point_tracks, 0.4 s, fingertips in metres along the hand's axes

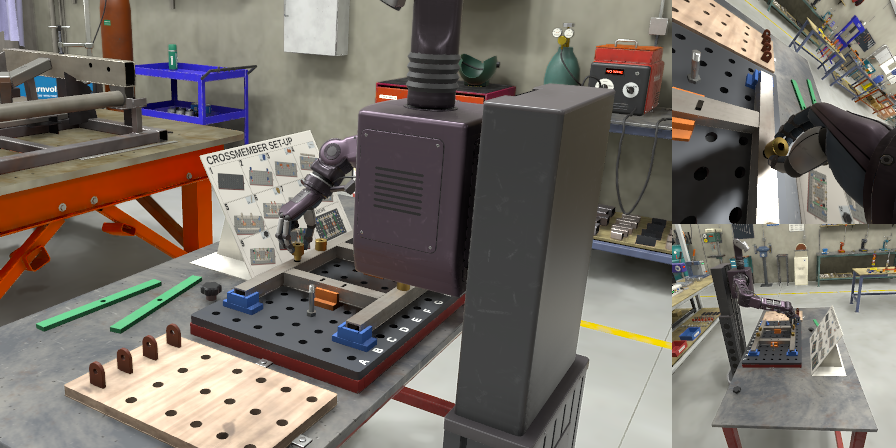R -80 45 1474, -2 96 28, -89 12 -45, 18, tips 13 23 104, 20 54 106, 5 53 105, -8 36 47, -18 35 43. Base. Camera 588, 3 -95 -31
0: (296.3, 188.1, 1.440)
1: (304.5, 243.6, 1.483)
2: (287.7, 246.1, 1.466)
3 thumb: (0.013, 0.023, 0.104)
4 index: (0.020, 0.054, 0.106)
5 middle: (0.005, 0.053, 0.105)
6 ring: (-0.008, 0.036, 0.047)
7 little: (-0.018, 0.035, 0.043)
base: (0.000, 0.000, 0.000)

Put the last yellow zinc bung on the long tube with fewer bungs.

0: (296.0, 194.2, 1.444)
1: (301.1, 249.9, 1.484)
2: (290.6, 251.5, 1.473)
3 thumb: (0.015, 0.036, 0.100)
4 index: (0.019, 0.046, 0.103)
5 middle: (0.005, 0.047, 0.103)
6 ring: (-0.008, 0.035, 0.047)
base: (0.000, 0.000, -0.001)
